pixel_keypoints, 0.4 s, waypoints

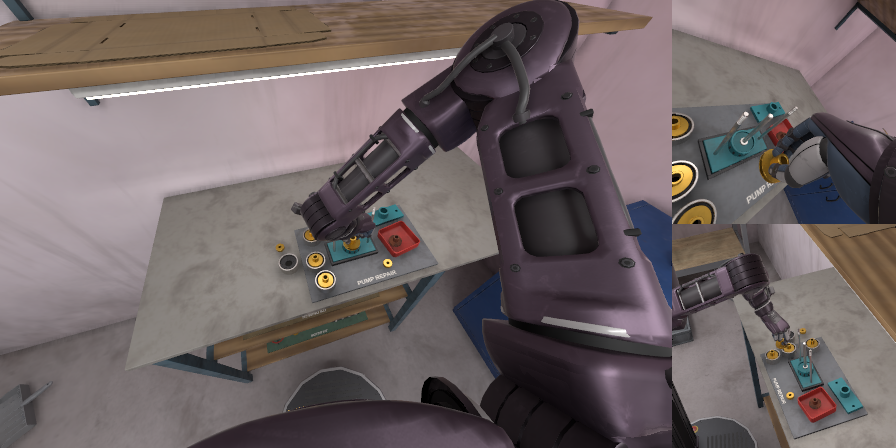R 38 32 540, 0 62 79, 66 -59 46, 9, tips 13 27 104, 20 47 105, 5 51 106, -8 34 49, -18 34 44. Base. Head -7 52. Camera 1523, 0 -62 -78

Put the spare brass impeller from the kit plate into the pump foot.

R522417554517478547520471541t500511496i499496498m500493497r500500500l500500500 B500500500 E502500
